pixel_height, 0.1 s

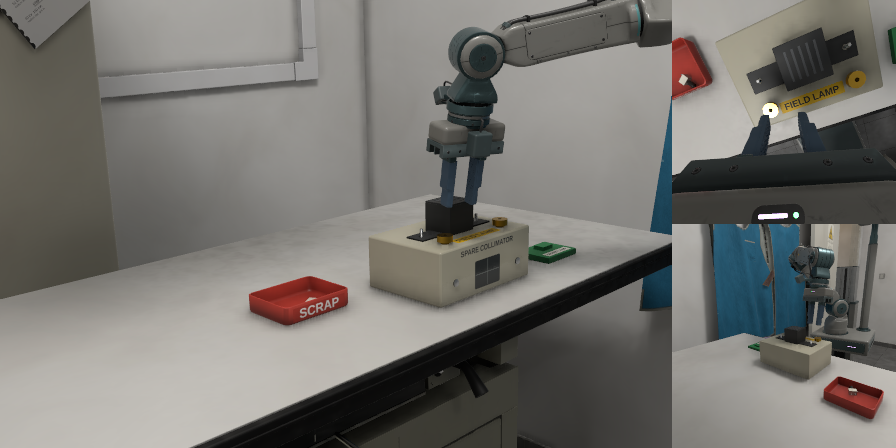R 183 266 1220, -9 99 12, 90 3 44, 35. Camera 431, -1 24 97, 100 4 0

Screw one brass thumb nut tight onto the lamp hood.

R447212142490509492500
